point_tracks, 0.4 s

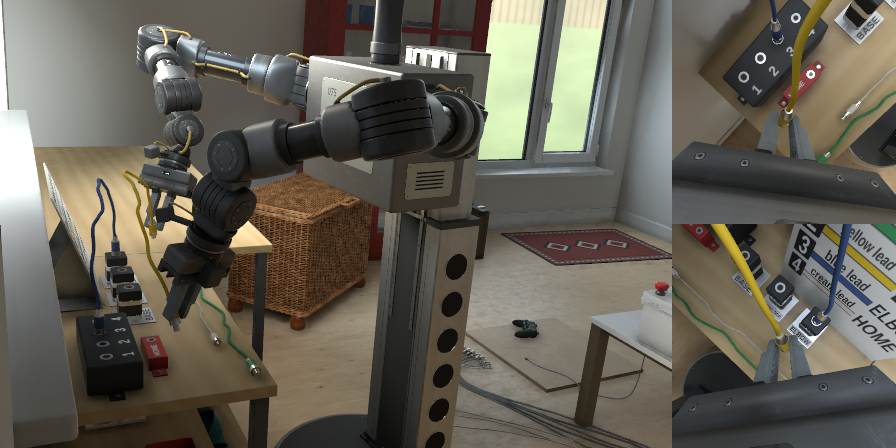R -384 -1 1559, -26 95 -18, -96 -23 15, 16. L -254 138 1174, -42 84 35, 57 -6 82, 16. Base. Camera 601, 7 -96 -29
0: (170.6, 169.4, 1.580)
1: (161.3, 224.5, 1.556)
2: (145.8, 220.5, 1.562)
10: (202.5, 247.7, 1.132)
11: (183.7, 308.0, 1.189)
12: (167.1, 311.5, 1.160)
base: (0.000, 0.000, 0.000)

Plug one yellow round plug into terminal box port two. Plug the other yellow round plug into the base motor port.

0: (180.7, 188.2, 1.494)
1: (162.0, 241.4, 1.444)
2: (153.1, 239.3, 1.450)
10: (190.6, 261.8, 1.131)
11: (151.3, 303.1, 1.193)
12: (143.3, 306.7, 1.176)
